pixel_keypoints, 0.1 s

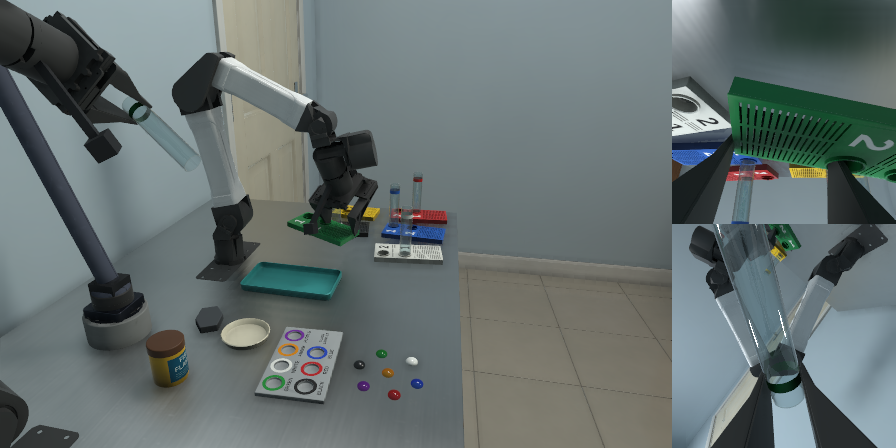R -245 -140 565, 22 5 97, -67 73 12, 24. L 11 6 1031, 27 58 77, -81 -29 51, 71. Camera 453, -1 -93 -37

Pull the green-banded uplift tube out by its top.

R222276500311311500291348500 L490457530484502521518510541
